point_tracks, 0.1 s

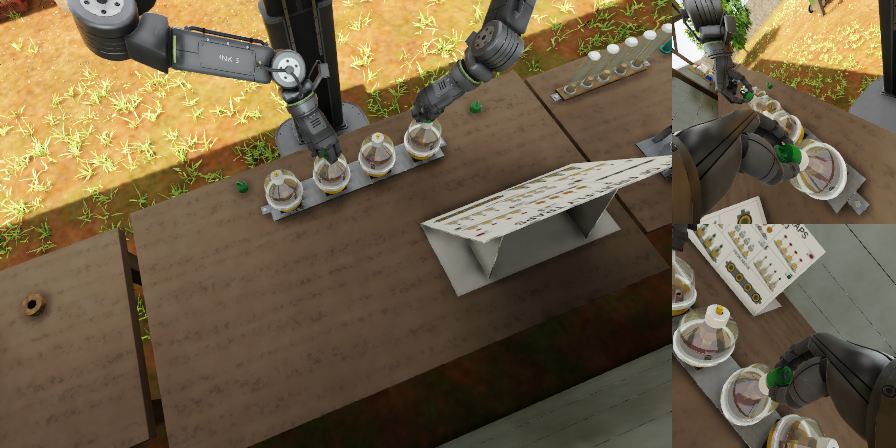R -18 -163 812, 8 37 93, 55 76 -35, 20, tips 12 23 104, 20 55 105, 5 55 105, -8 36 47, -18 35 43. L 214 -251 827, 10 37 92, 98 -19 -3, 20, tips 13 -22 104, 20 -55 105, 5 -54 105, -9 -36 47, -18 -35 42. Base. Camera 841, -8 -38 -92
0: (321.0, 116.6, 0.701)
1: (322.3, 144.8, 0.819)
2: (331.8, 156.9, 0.805)
3: (0.012, 0.023, 0.104)
4: (0.020, 0.055, 0.105)
5: (0.005, 0.055, 0.105)
6: (-0.008, 0.036, 0.047)
7: (-0.018, 0.035, 0.043)
10: (436.5, 74.5, 0.717)
11: (436.4, 112.1, 0.827)
12: (419.4, 115.5, 0.828)
13: (0.013, -0.022, 0.104)
14: (0.020, -0.055, 0.105)
15: (0.005, -0.054, 0.105)
16: (-0.009, -0.036, 0.047)
17: (-0.018, -0.035, 0.042)
base: (0.000, 0.000, 0.000)

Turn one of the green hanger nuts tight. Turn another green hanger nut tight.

0: (320.2, 117.0, 0.701)
1: (325.7, 147.1, 0.817)
2: (327.5, 156.1, 0.807)
3: (0.016, 0.042, 0.098)
4: (0.018, 0.044, 0.102)
5: (0.005, 0.048, 0.102)
6: (-0.009, 0.036, 0.047)
10: (436.2, 74.2, 0.717)
11: (432.3, 114.4, 0.826)
12: (421.4, 112.9, 0.830)
13: (0.014, -0.043, 0.097)
14: (0.018, -0.043, 0.101)
15: (0.005, -0.047, 0.102)
